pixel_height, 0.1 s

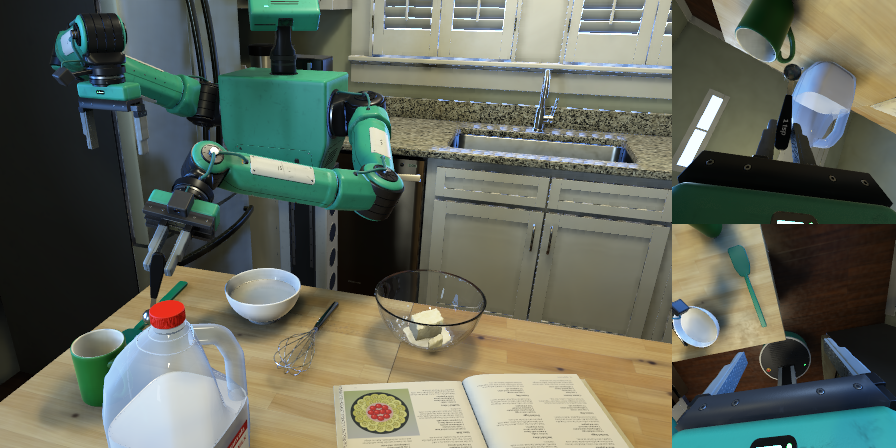R -431 269 1045, 0 100 0, -95 0 32, 110. L -265 374 734, -18 49 -85, 97 22 -8, 21. Camera 591, 0 38 92, 100 -1 0

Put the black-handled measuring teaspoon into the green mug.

R117144322500500500500 L127268215501511490479
